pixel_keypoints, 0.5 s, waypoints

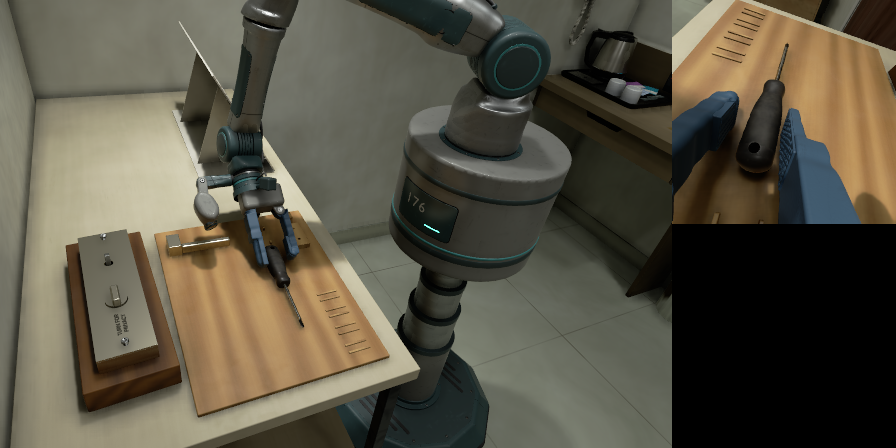R -135 70 934, 26 94 -24, -91 15 -38, 44. Base. Camera 658, 11 -80 -59

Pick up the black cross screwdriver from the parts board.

R417469504446550504414559504 B500500500
